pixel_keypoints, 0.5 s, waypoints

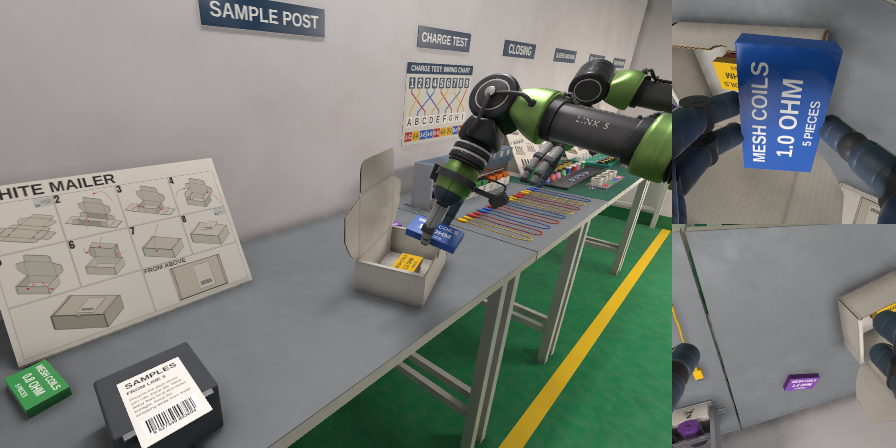R 494 -109 891, -41 85 33, -63 -1 -77, 113, tips 0 -66 145, 12 64 147, -12 65 147. L 183 9 674, -13 70 71, -57 53 -63, 47, tips 0 31 145, 12 -34 146, -12 -33 147. Base. Camera 432, 0 -93 -37

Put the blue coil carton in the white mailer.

R728366501703437504692429498t500500500i500501500m500500500 L582443740566518708576503688t500487497i500508499m500514497 B500500500
